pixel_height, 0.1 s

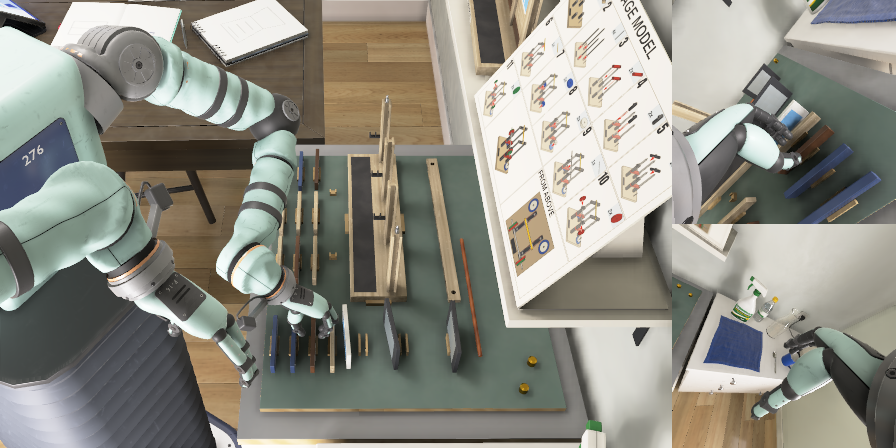R -130 653 388, 0 100 0, 85 0 -53, 81, tips 13 -10 103, 18 89 104, 3 90 105. L -40 1045 658, 0 100 0, -100 0 -1, 21, tips 12 -22 104, 17 -56 105, 4 -56 105. Base. Camera 1106, 0 76 65, 100 0 0

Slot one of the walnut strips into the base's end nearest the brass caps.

R210349453 L311333051500501500493t501494499i500504499m500502499 B500500500
